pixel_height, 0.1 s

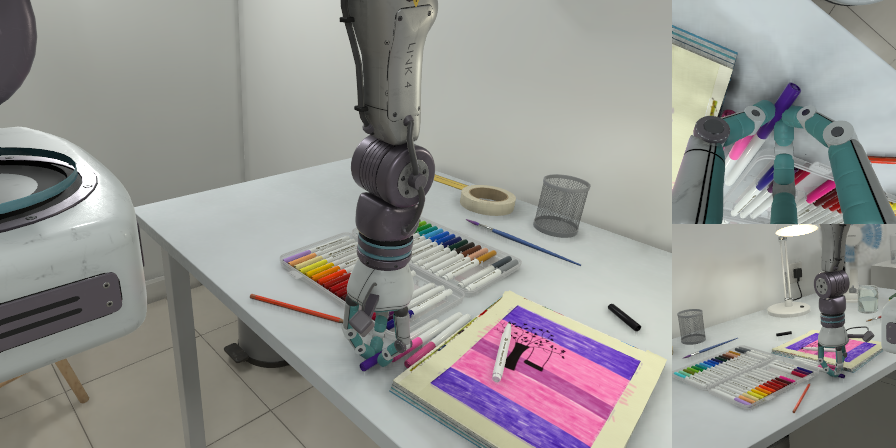R 63 390 478, 0 100 0, -67 0 74, 4, tips 0 -15 123, 5 3 122, -5 3 122. Camera 404, 2 43 90, 100 -4 0

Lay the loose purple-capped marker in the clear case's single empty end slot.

R374346019500500500496t500514493i486493490m513492490
